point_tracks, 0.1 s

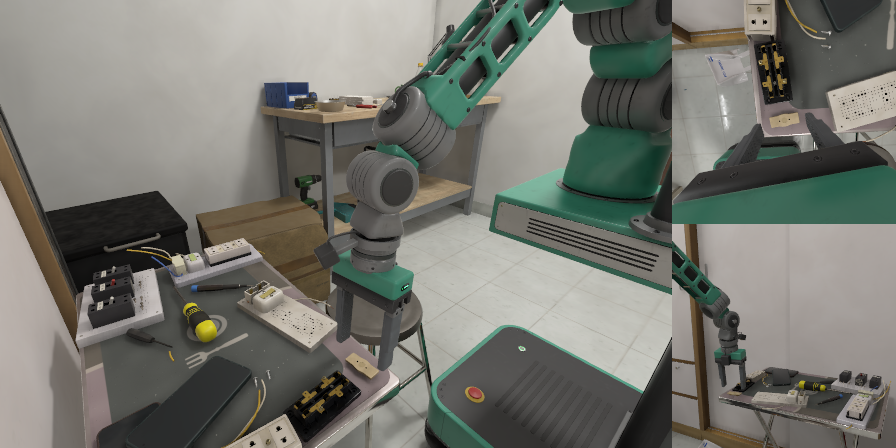R 43 190 514, -6 94 33, -73 -27 63, 72. Camera 435, -2 -91 -41
0: (369.8, 276.6, 0.475)
1: (386.8, 360.4, 0.485)
2: (340.7, 330.7, 0.543)

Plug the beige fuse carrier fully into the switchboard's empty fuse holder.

0: (369.5, 286.6, 0.483)
1: (385.3, 369.4, 0.493)
2: (340.7, 338.7, 0.552)
